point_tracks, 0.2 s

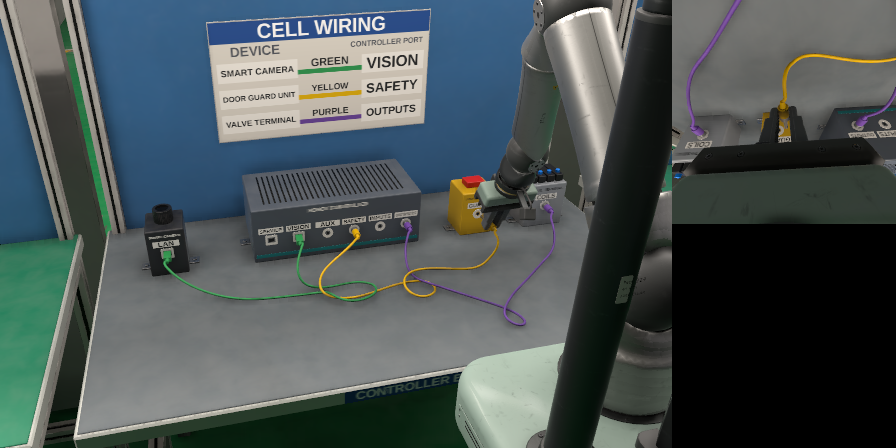R 335 -3 1359, -10 59 80, -97 14 -22, 14. Base. Camera 1558, -1 -87 -49
0: (508.6, 186.0, 1.263)
1: (497.7, 220.3, 1.363)
2: (483.3, 222.5, 1.355)
base: (0.000, 0.000, 0.000)

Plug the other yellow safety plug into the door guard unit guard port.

0: (508.0, 189.0, 1.285)
1: (495.2, 222.8, 1.384)
2: (486.8, 223.9, 1.380)
